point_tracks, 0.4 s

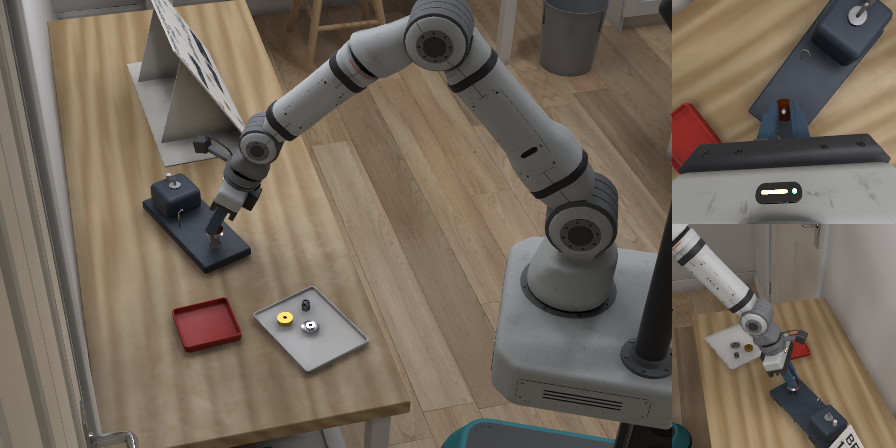R -220 -2 2033, -43 64 64, 21 -62 76, 15. Camera 1356, 1 -78 -63
0: (238.8, 178.0, 1.957)
1: (210.9, 227.7, 2.020)
2: (216.5, 216.0, 2.046)

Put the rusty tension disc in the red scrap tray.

0: (237.9, 167.4, 1.942)
1: (210.5, 217.1, 2.008)
2: (215.3, 207.2, 2.030)
